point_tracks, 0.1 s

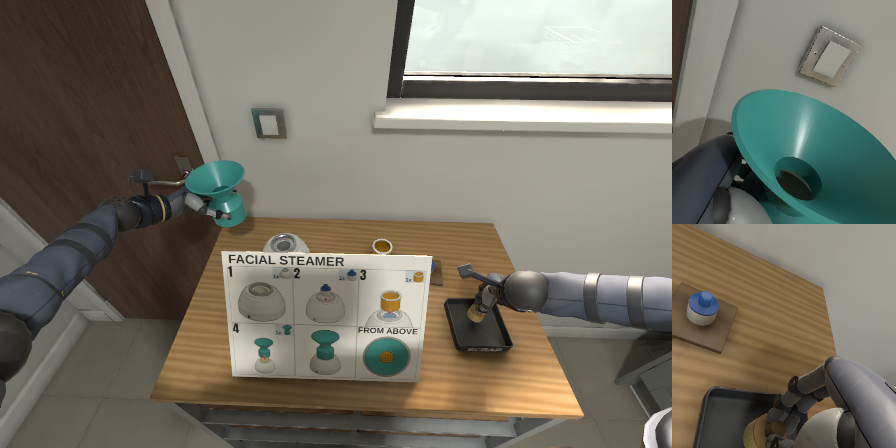R 355 201 730, -8 75 65, 45 -56 70, 7, tips 15 36 124, 24 59 125, 6 58 125, -10 43 56, -22 42 51. L -268 -48 743, 87 27 41, 11 70 -70, 72, tips 16 -6 124, 21 -93 125, 4 -94 125, -13 -95 122, -28 -90 109. Base. Head -12 45. Camera 729, 0 -71 -71
0: (502.5, 273.8, 0.651)
1: (480.0, 309.5, 0.720)
2: (481.2, 301.2, 0.739)
3: (0.015, 0.036, 0.124)
4: (0.024, 0.059, 0.125)
5: (0.006, 0.058, 0.125)
6: (-0.010, 0.043, 0.056)
7: (-0.022, 0.042, 0.051)
10: (174.5, 187.9, 0.694)
11: (224.4, 216.3, 0.711)
12: (229.8, 191.8, 0.776)
13: (0.016, -0.006, 0.124)
14: (0.021, -0.093, 0.125)
15: (0.004, -0.094, 0.125)
16: (-0.013, -0.095, 0.122)
17: (-0.028, -0.090, 0.109)
base: (0.000, 0.000, 0.000)
head: (-0.210, 0.786)

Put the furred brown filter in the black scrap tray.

0: (500.0, 278.1, 0.661)
1: (478.1, 311.8, 0.733)
2: (479.1, 305.7, 0.747)
3: (0.017, 0.046, 0.121)
4: (0.022, 0.050, 0.122)
5: (0.006, 0.055, 0.124)
6: (-0.010, 0.043, 0.055)
7: (-0.021, 0.041, 0.052)
10: (174.5, 187.8, 0.694)
11: (224.9, 214.1, 0.716)
12: (229.4, 193.4, 0.770)
13: (0.018, -0.054, 0.112)
14: (0.021, -0.064, 0.123)
15: (0.005, -0.078, 0.123)
16: (-0.012, -0.086, 0.122)
head: (-0.209, 0.783)
